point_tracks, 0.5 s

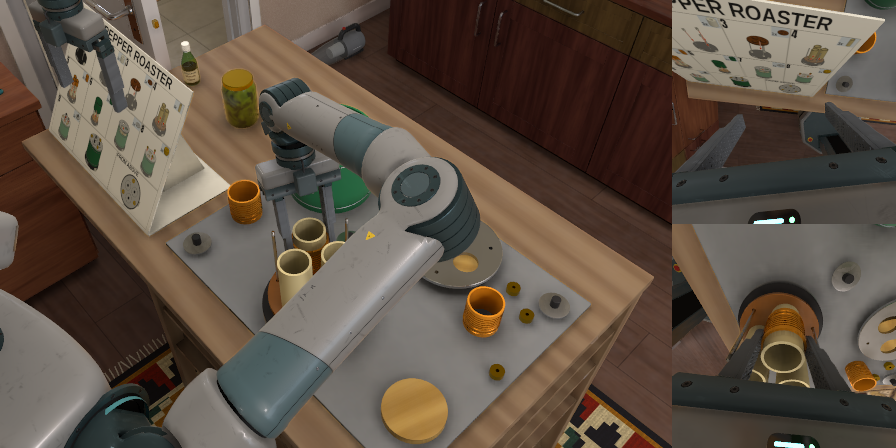R -45 32 1172, 11 82 56, 92 -29 25, 64. L -446 -243 1232, 1 66 75, 84 40 -36, 128. Base. Camera 1056, -1 -66 -75
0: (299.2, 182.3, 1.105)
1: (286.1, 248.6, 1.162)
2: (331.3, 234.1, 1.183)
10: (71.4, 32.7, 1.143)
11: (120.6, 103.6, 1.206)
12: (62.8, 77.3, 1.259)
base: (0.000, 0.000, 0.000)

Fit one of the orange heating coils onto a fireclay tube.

0: (300.1, 195.3, 1.127)
1: (288.5, 259.1, 1.185)
2: (330.1, 245.6, 1.205)
10: (71.4, 32.9, 1.143)
11: (120.6, 103.8, 1.206)
12: (62.8, 77.4, 1.259)
